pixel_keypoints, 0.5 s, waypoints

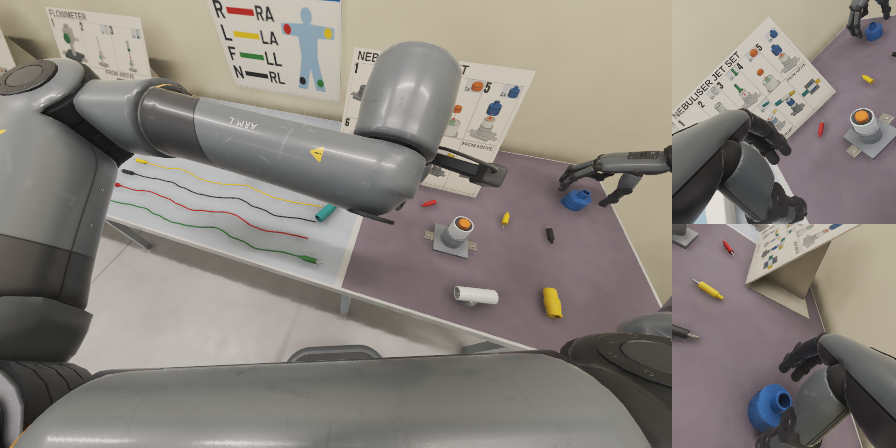R 649 -81 584, 1 58 82, -73 -55 40, 74, tips 17 1 124, 28 91 125, 6 92 125, -13 40 67. L 123 -61 396, 0 55 83, -48 73 -48, 50, tips 17 -13 124, 27 -80 125, 6 -80 125, -13 -40 66. Base. Camera 482, 0 -57 -82

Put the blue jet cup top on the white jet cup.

R787404527759471526723446519t500503500i500498500m500497500r500500500 L591355499560469496574427502t500500500i500500500r500500499 B500500500
